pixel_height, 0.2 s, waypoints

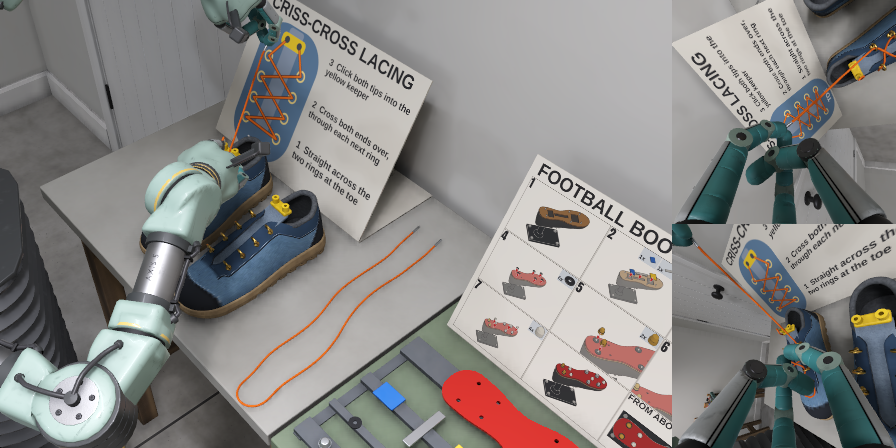R -171 800 967, 8 45 89, -5 89 -45, 11, tips 0 24 113, 7 4 146, -7 4 147. L -110 678 1111, 37 87 31, -67 49 -56, 10, tips 0 -29 102, 5 -2 144, -5 -2 145. Base. Camera 1000, 0 70 72, 100 0 0

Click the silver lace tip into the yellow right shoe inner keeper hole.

R227156202504500499499t500500498i499501499m501499499 L264037323500500500508t500500499i487504492m518500490 B500500500
